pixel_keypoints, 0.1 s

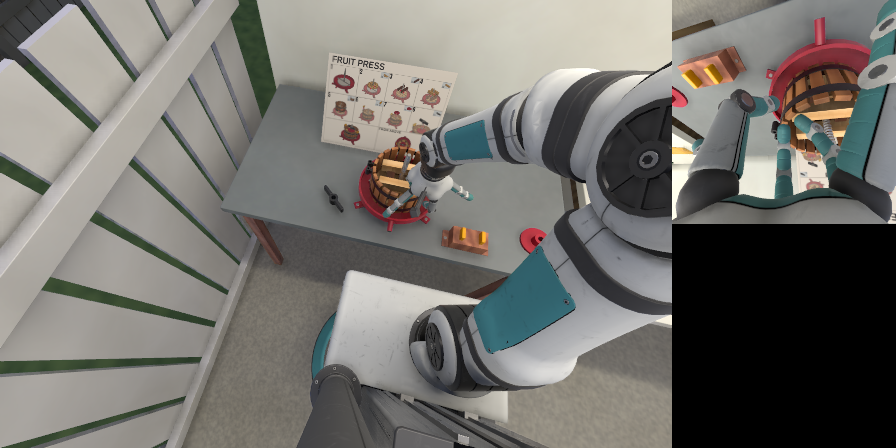R 243 -79 765, 16 28 95, -16 -94 30, 28, tips 0 -22 147, 113 -36 129, 13 18 146, -13 18 147, -110 -35 132. Base. Camera 843, 0 -42 -91

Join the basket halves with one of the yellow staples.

R612434490605476489596449494t500500500i499500501m500500500r500500500l497499497 B500500500
